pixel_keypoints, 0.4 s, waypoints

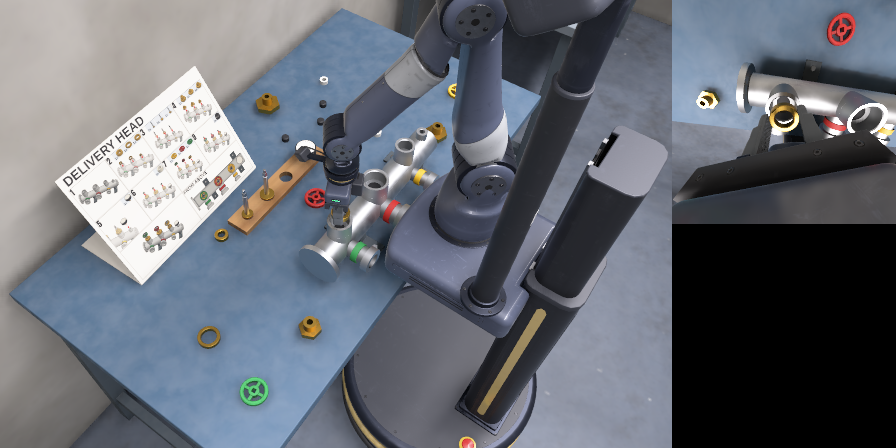R 9 -28 1312, -1 58 82, 17 -80 57, 39. Base. Camera 2026, 2 -58 -81

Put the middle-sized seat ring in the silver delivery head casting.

R503428503502487511503476495 B500500500
